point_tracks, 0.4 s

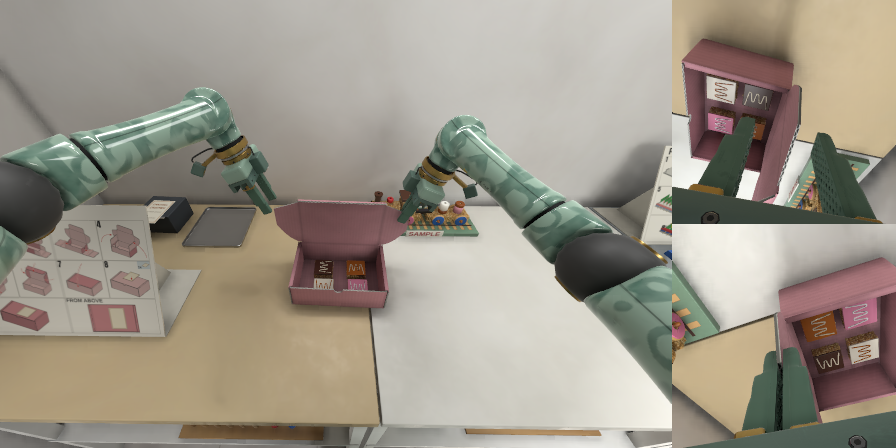R 165 -18 600, -33 68 65, -12 65 -75, 2. L -161 -53 577, 35 71 62, 0 -66 75, 45. Base. Head 3 41. Camera 1345, 0 -75 -66
0: (430.5, 176.5, 0.522)
1: (401.6, 213.1, 0.608)
2: (402.3, 218.6, 0.592)
10: (237.3, 156.6, 0.503)
11: (270.0, 193.1, 0.602)
12: (264.3, 209.2, 0.553)
base: (0.000, 0.000, 0.000)
head: (0.052, 0.721)

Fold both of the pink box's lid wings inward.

0: (430.4, 177.0, 0.523)
1: (401.6, 213.8, 0.608)
2: (402.3, 218.9, 0.593)
10: (245.0, 162.1, 0.523)
11: (276.1, 197.1, 0.619)
12: (270.6, 211.8, 0.574)
